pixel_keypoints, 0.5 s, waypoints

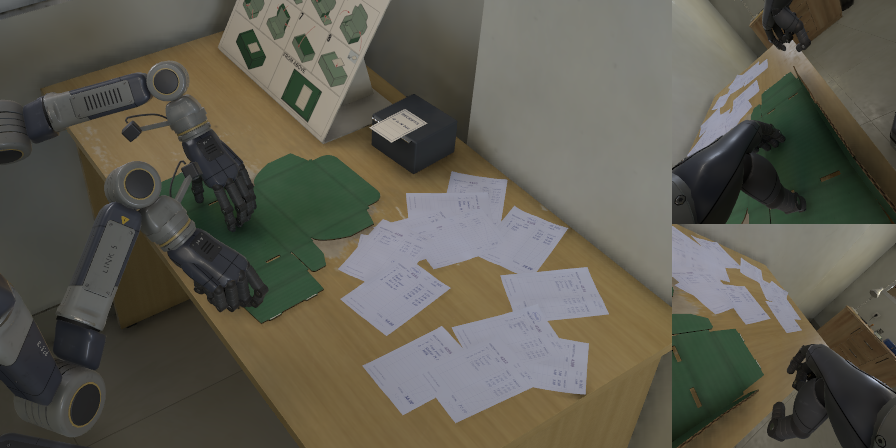R -156 119 1369, 10 77 64, 91 20 -38, 29, tips 17 17 107, 16 77 108, 6 44 75, -10 40 66, -22 39 60. L -210 -25 1585, 1 74 67, -69 -48 54, 84, tips 14 3 125, 21 -97 125, 4 -96 125, -12 -97 122, -28 -97 106. Base. Camera 1060, 0 -74 -67

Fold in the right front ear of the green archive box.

R392551522394632520418642521t500501500i500500500m500500500r500499500l501500500 L373405503361463504397506505t500500499i500499500m501501502r500500500l500499500 B500499500
